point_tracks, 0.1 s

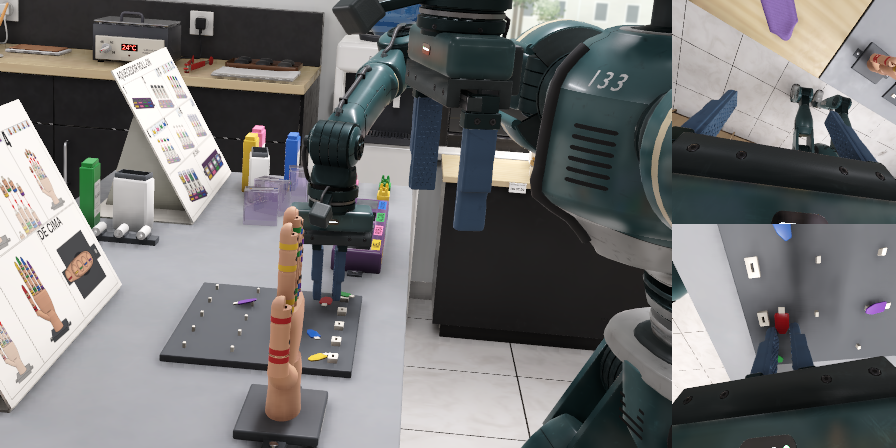R -13 93 1454, -6 96 28, -100 -4 -6, 16. L 82 -24 787, -7 96 27, -19 -27 94, 110. Base. Camera 512, 7 -96 -27
0: (330.9, 206.6, 1.420)
1: (338.6, 290.0, 1.455)
2: (313.0, 288.9, 1.453)
10: (459.2, 30.7, 0.755)
11: (420.3, 171.9, 0.848)
12: (470.9, 214.3, 0.726)
base: (0.000, 0.000, 0.000)

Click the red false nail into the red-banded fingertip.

0: (315.0, 198.4, 1.402)
1: (323.7, 282.8, 1.436)
2: (300.2, 279.9, 1.443)
10: (459.0, 30.9, 0.755)
11: (420.0, 172.0, 0.848)
12: (470.7, 214.5, 0.725)
